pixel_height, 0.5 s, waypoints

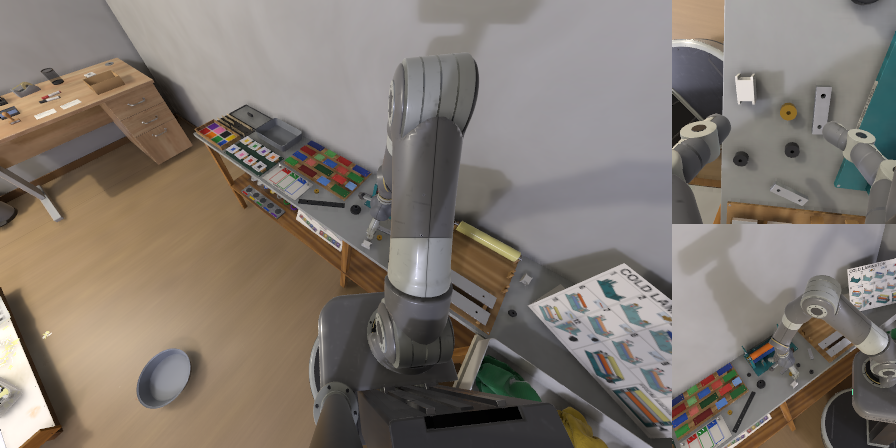R 175 790 503, 0 100 1, 53 -1 85, 87, tips 0 -63 176, 30 119 162, 0 47 177, -30 124 157. Base. Camera 897, 0 84 54, 100 0 0

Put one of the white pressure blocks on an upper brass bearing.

R368236076499497500466t500519493i500506494m500484483r500500500 B500500500
